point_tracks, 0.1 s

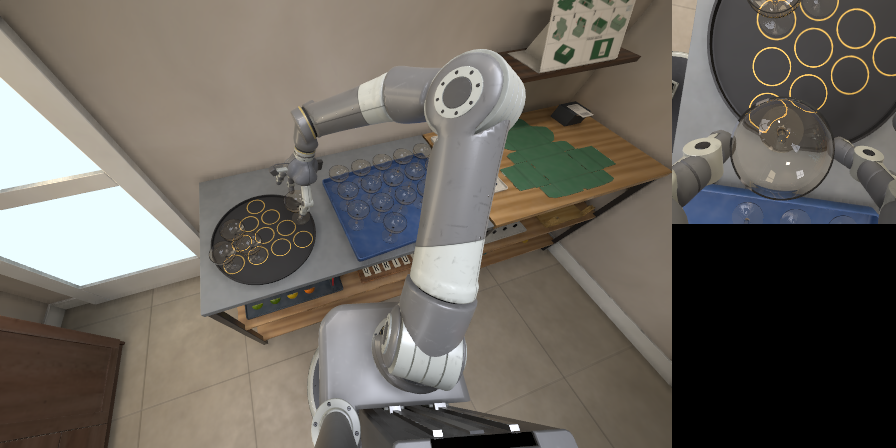R -133 -85 824, -23 63 74, -45 -75 49, 83, tips 0 -56 176, 30 101 174, 0 51 178, -30 100 174. Camera 859, 0 -55 -84
0: (300.6, 170.1, 0.735)
1: (301.9, 208.8, 0.799)
2: (290.7, 187.8, 0.850)
3: (0.000, -0.056, 0.176)
4: (0.030, 0.101, 0.174)
5: (0.000, 0.051, 0.178)
6: (-0.030, 0.100, 0.174)

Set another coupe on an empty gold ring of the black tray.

0: (284.6, 174.0, 0.751)
1: (288.4, 210.0, 0.819)
2: (276.7, 193.4, 0.859)
3: (0.000, -0.051, 0.176)
4: (0.030, 0.100, 0.174)
5: (0.000, 0.043, 0.177)
6: (-0.030, 0.101, 0.174)
